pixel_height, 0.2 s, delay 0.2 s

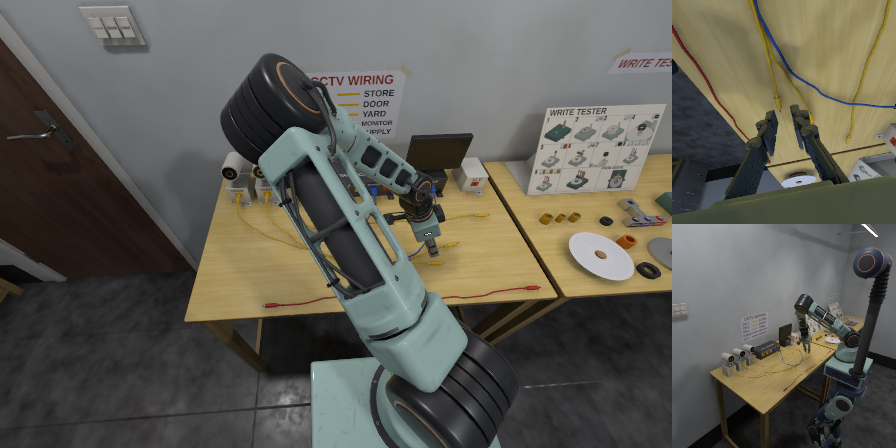R 273 653 432, 42 91 5, -11 0 99, 24. Base. Camera 739, 0 79 62, 100 0 0

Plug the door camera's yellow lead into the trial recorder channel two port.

R437252066500510499500 B500500500
